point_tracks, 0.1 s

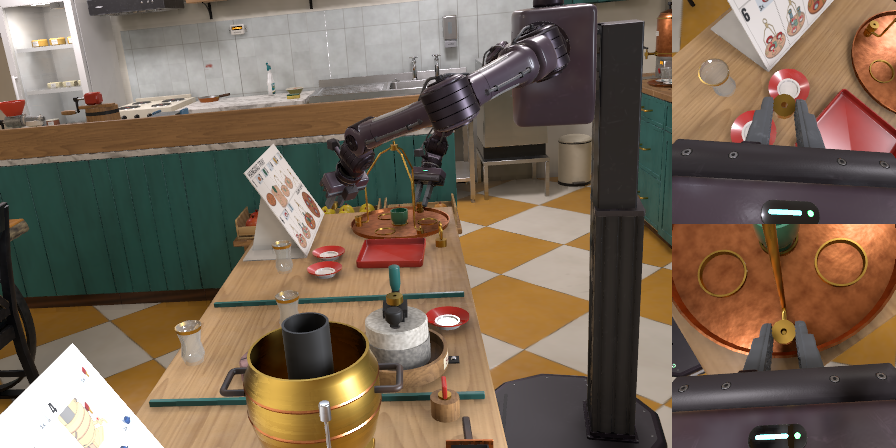R 284 -73 2175, -29 93 -22, -80 -11 59, 23. L -4 -57 1704, -26 51 82, 88 -23 42, 22. Base. Camera 651, -10 -95 -30
0: (428.8, 168.9, 2.201)
1: (425.2, 202.0, 2.162)
2: (414.0, 200.9, 2.187)
10: (346.2, 175.2, 1.606)
11: (340.7, 199.6, 1.713)
12: (326.6, 203.0, 1.695)
base: (0.000, 0.000, 0.000)

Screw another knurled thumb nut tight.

0: (428.8, 168.9, 2.202)
1: (424.0, 201.8, 2.165)
2: (415.1, 200.9, 2.185)
10: (346.4, 175.0, 1.606)
11: (339.4, 199.8, 1.711)
12: (328.3, 202.5, 1.697)
